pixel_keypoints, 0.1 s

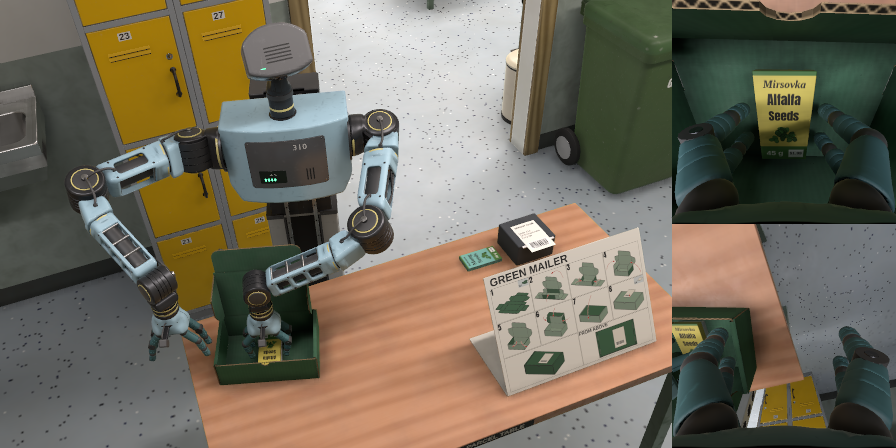R -377 300 1666, 8 75 65, -100 9 2, 112, tips 19 -66 131, 19 65 131, -19 66 131, -19 -66 131. L -171 318 1779, 8 75 66, -100 9 2, 70, tips 18 43 131, 19 -43 131, -19 -43 131, -19 43 131. Base. Camera 2223, -8 -75 -65

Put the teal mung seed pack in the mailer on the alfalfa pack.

R333634500t500501500i500500500m500500500r500501500 L426632496414681497451676497t500500500i500500500m500500500r500501500 B500500500
